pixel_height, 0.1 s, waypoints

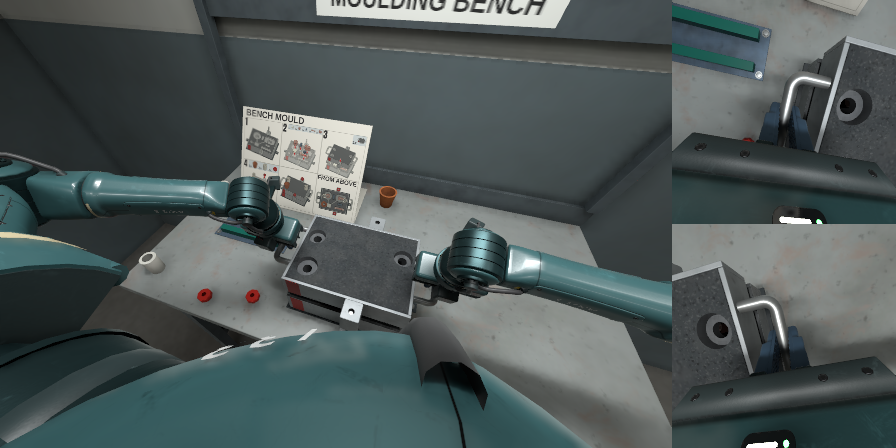R 205 457 242, 11 94 32, 95 0 -32, 14. L -120 458 351, 9 94 32, 95 2 -32, 14. Base. Camera 583, 0 74 67, 100 0 0

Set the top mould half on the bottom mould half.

R433283128500499499487 L285241128502500499486 B499500500
